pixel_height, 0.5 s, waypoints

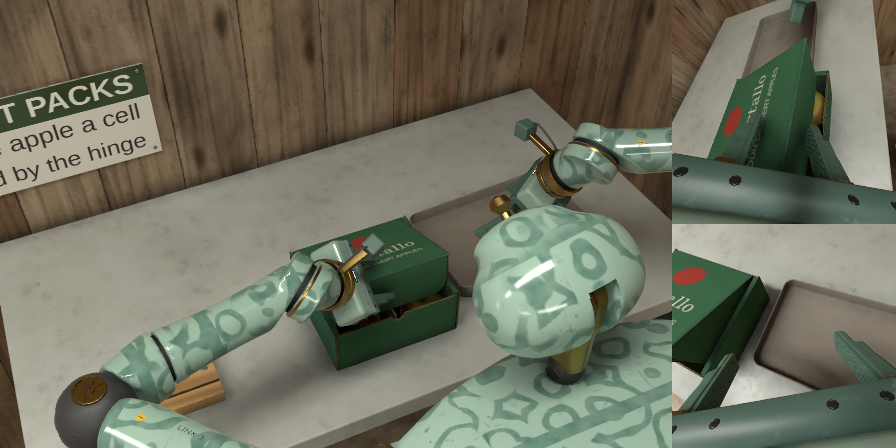R 225 922 996, -52 79 33, 53 0 85, 110. L 25 927 859, 50 61 62, 35 51 -78, 52. Base. Camera 1070, -3 69 73, 100 4 0

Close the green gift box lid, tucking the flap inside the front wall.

R499209148 L382299116503500503532
